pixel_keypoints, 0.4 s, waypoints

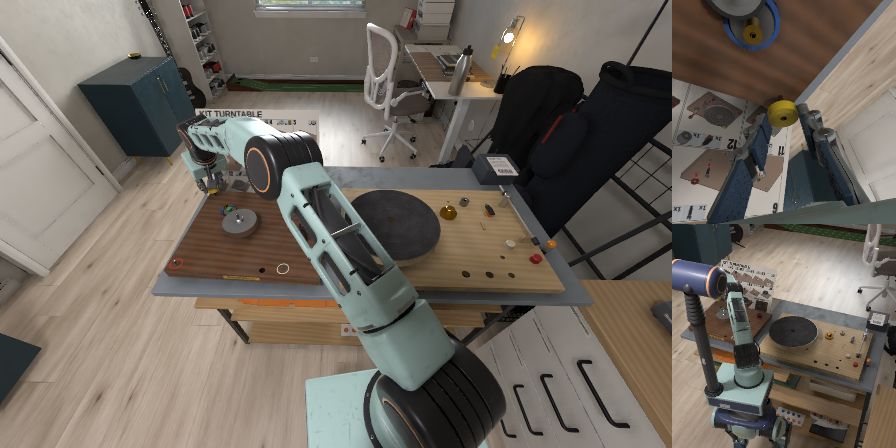R -417 -130 847, -33 30 89, -75 48 -44, 36. Base. Camera 641, 0 -67 -74

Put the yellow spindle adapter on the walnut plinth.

R372419511383440507370449512
